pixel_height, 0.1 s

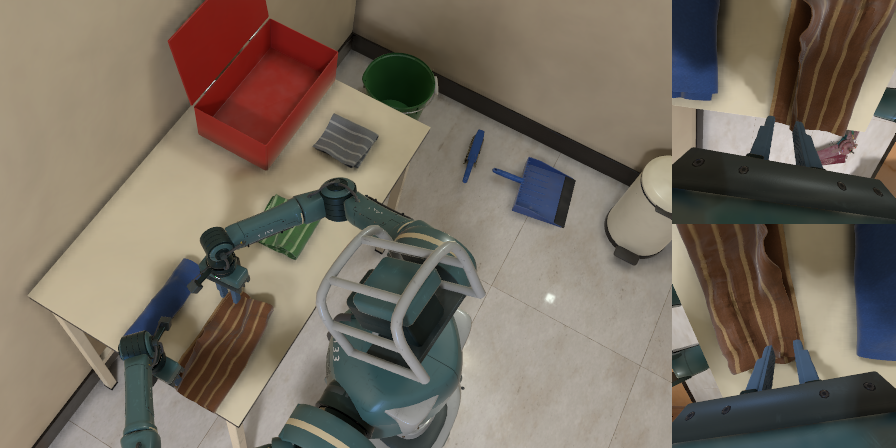R -140 1710 705, 10 98 -18, -87 18 47, 27. L -264 1711 498, 20 98 0, 85 -17 -50, 26. Base. Camera 1758, 6 88 47, 100 -7 0

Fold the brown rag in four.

R229291068504500507505 L168373067504500507506
